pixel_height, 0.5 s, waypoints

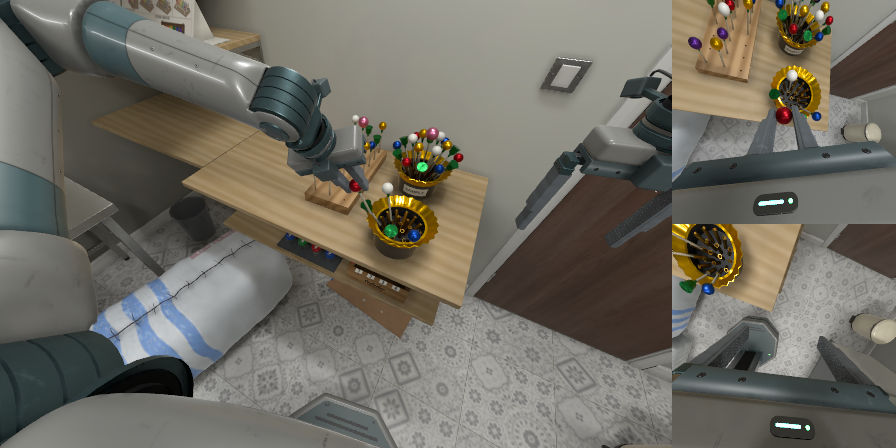R 395 319 274, 0 100 0, 96 0 -28, 128. L 44 349 426, 43 82 38, 90 -37 -22, 29. Base. Camera 646, 0 75 67, 100 0 0

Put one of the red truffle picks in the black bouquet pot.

R567228326499500500500 L368210211499483490499 B500500500
